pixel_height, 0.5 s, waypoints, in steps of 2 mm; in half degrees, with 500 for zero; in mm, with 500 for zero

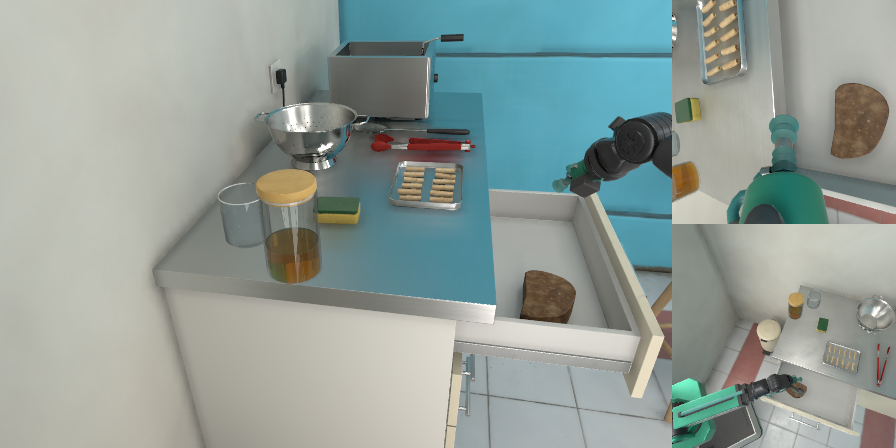R 385 414 828, -31 70 64, 88 46 -7, 40. Camera 1440, -2 50 87, 100 4 0

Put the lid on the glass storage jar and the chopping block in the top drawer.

done
